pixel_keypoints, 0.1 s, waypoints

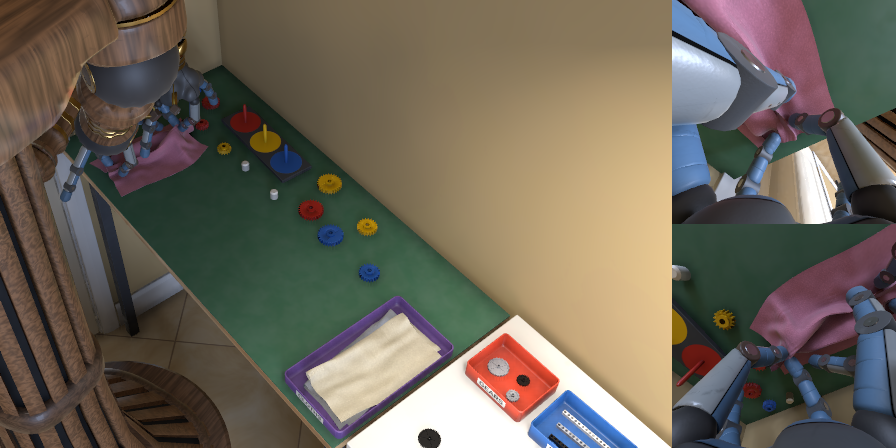R -367 -233 2136, -3 66 75, -80 -47 38, 1, tips 0 -6 175, 116 0 177, 0 15 174, -115 0 177. L -510 -135 2090, -3 66 75, 80 47 -37, 24, tips 0 23 179, 145 0 158, 0 -21 178, -146 0 158. Base. Camera 2297, 3 -66 -75

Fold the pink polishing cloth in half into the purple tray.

R339293500347353501342349499t500504497i500500500m500492495r500500500 L274357500284418502278412498t500488494i493500506m500515492r507500506 B500500500
